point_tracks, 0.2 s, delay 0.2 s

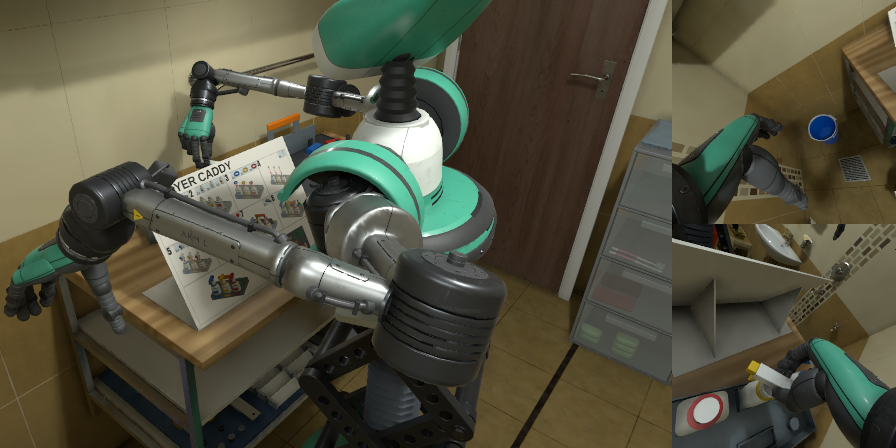R -332 -157 1422, -3 86 52, -12 51 -85, 14, tips 15 30 124, 25 59 126, 7 59 124, -10 41 57, -21 41 52. L -317 110 687, -4 86 51, 94 21 -28, 96, tips 15 12 123, 21 -106 124, 4 -106 125, -12 -107 122, -28 -104 102. Base. Camera 797, 4 -85 -52
0: (200.1, 116.7, 1.360)
1: (206.8, 158.8, 1.436)
2: (202.6, 164.3, 1.408)
3: (0.015, 0.030, 0.124)
4: (0.025, 0.059, 0.126)
5: (0.007, 0.059, 0.124)
6: (-0.010, 0.041, 0.057)
7: (-0.021, 0.041, 0.052)
10: (56.3, 229.2, 0.625)
11: (116.9, 324.1, 0.671)
12: (40.7, 300.5, 0.703)
13: (0.015, 0.012, 0.123)
14: (0.021, -0.106, 0.124)
15: (0.004, -0.106, 0.125)
16: (-0.012, -0.107, 0.122)
17: (-0.028, -0.104, 0.102)
base: (0.000, 0.000, 0.000)

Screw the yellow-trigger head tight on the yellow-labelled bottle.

0: (202.9, 117.1, 1.361)
1: (208.4, 160.3, 1.431)
2: (206.8, 163.6, 1.414)
3: (0.019, 0.066, 0.108)
4: (0.020, 0.038, 0.117)
5: (0.005, 0.045, 0.117)
6: (-0.011, 0.042, 0.056)
10: (56.3, 229.0, 0.625)
11: (116.8, 323.9, 0.671)
12: (40.7, 300.3, 0.703)
